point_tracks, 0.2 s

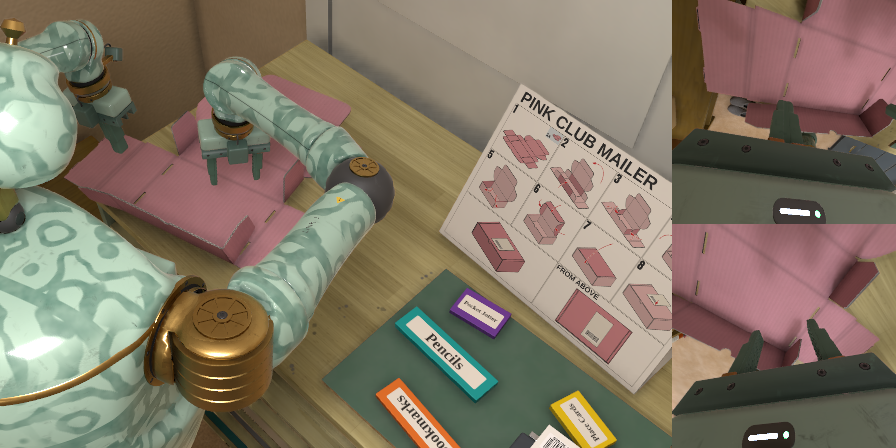R -173 -86 1364, -9 59 80, 97 -14 21, 62. L -381 -140 1399, 15 67 72, 86 27 -43, 0. Base. Camera 1118, 0 -63 -78
0: (233.0, 124.7, 1.268)
1: (210.0, 176.1, 1.356)
2: (257.5, 170.1, 1.373)
10: (92.8, 89.4, 1.313)
11: (122.5, 144.9, 1.395)
12: (114.0, 142.4, 1.404)
base: (0.000, 0.000, 0.000)

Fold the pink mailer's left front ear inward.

0: (215.3, 136.3, 1.252)
1: (197.7, 194.3, 1.333)
2: (242.0, 177.4, 1.360)
10: (67.9, 107.5, 1.294)
11: (98.8, 163.1, 1.376)
12: (90.4, 160.4, 1.384)
